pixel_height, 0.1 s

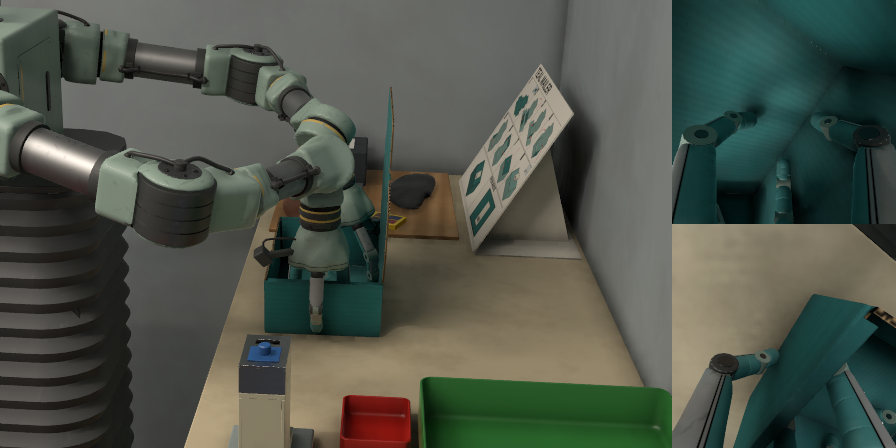R -6 687 1494, 0 100 0, 5 0 100, 3, tips 0 -14 144, 5 5 142, -4 5 141. L 59 676 1659, 26 97 -2, 53 -13 84, 70, tips 0 43 147, 37 -21 146, -37 -22 146. Base. Camera 707, 1 34 94, 100 -3 0

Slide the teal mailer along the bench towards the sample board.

R316321018500500500512t500523486i478486481m521485481 L358271031t500500500i500500500m500500500 B540517501
